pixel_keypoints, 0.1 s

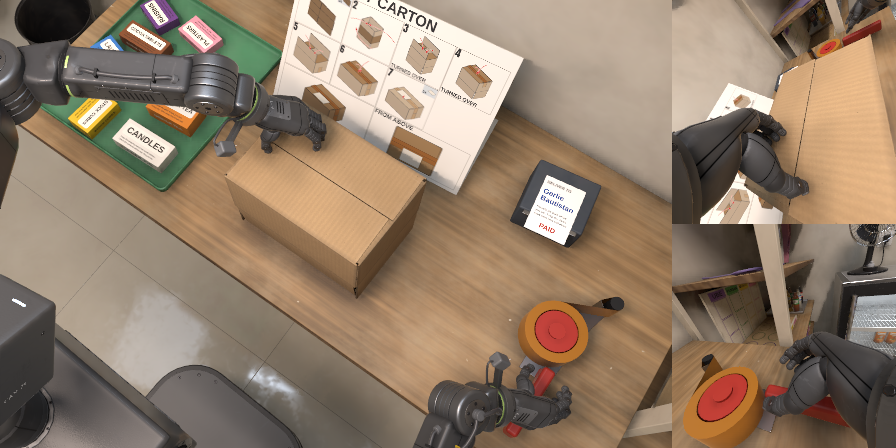R 341 254 1076, 46 -32 83, 79 57 -22, 48, tips 12 9 105, 18 70 105, 3 70 105, -10 70 102, -23 72 92. L -71 -126 1076, 1 36 93, -99 10 -2, 64, tips 13 -1 104, 18 -78 105, 3 -78 105, -11 -78 102, -24 -79 90. Base. Camera 1182, 0 -36 -93

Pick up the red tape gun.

R692794501689711502727752501t500500500r500500500l500500500 L450329509435389508476384509t502497501i500500500m501502501r500500500l500500500 B500500500
